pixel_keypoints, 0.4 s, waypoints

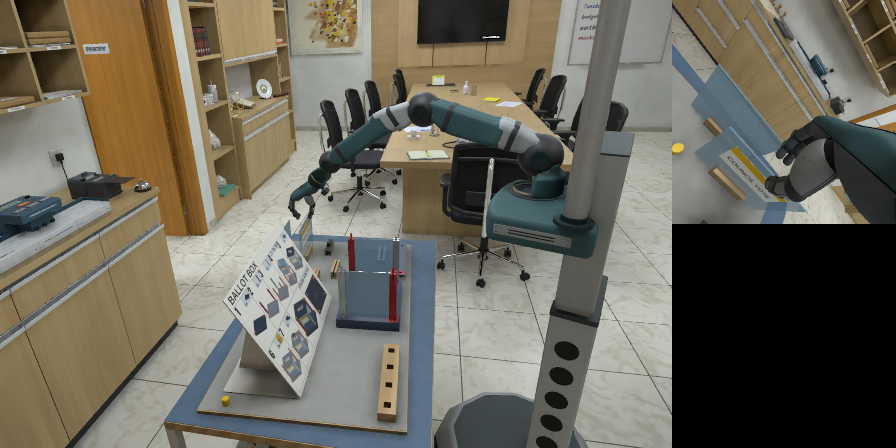R -116 -31 1602, 8 81 58, -98 -2 17, 28, tips 15 26 124, 21 68 125, 4 69 125. Base. Camera 807, -4 -91 -41

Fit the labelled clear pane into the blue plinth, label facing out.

R464455511472497512463497510t500500500i500499500m500499500 B500500500
